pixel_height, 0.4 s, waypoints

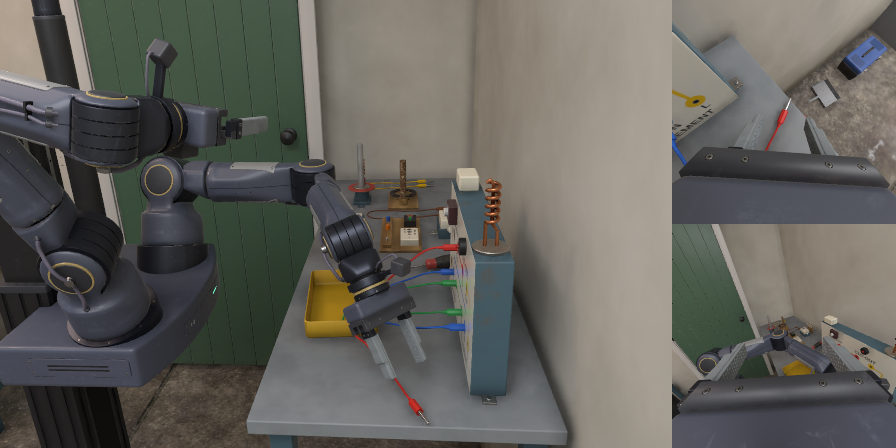R -169 139 817, 41 13 90, 90 12 -42, 110. L 83 544 775, 36 82 -44, -77 0 -64, 60. Base. Camera 625, -2 36 93, 100 5 0

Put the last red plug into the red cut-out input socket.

R224117486500500500500 L405375059500500500500 B500500500
